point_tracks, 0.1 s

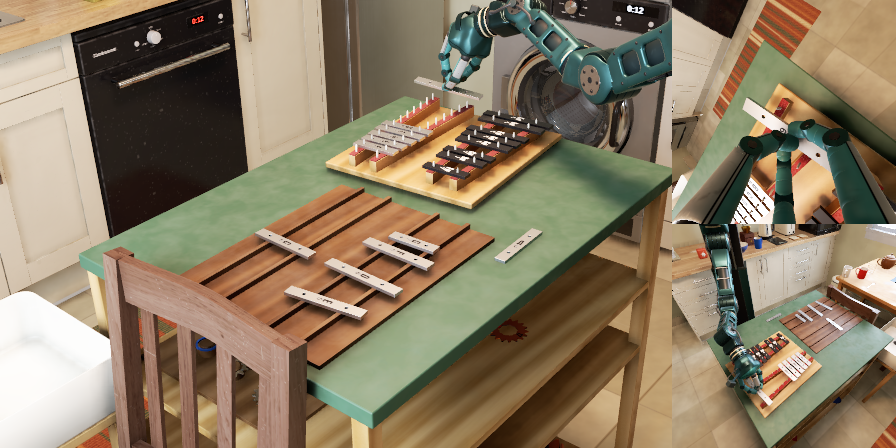R 236 -304 1978, -33 64 70, 73 64 -24, 11, tips 0 10 142, 12 7 152, -14 8 153. Base. Camera 802, -5 -87 -48
0: (471.4, 34.4, 1.894)
1: (441.4, 74.3, 1.982)
2: (452.6, 83.1, 1.974)
3: (0.000, 0.010, 0.142)
4: (0.012, 0.007, 0.152)
5: (-0.014, 0.008, 0.153)
base: (0.000, 0.000, 0.000)

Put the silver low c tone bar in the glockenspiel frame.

0: (471.8, 36.3, 1.900)
1: (443.9, 77.0, 1.988)
2: (454.7, 85.2, 1.980)
4: (-0.012, -0.007, 0.134)
5: (0.012, -0.007, 0.134)
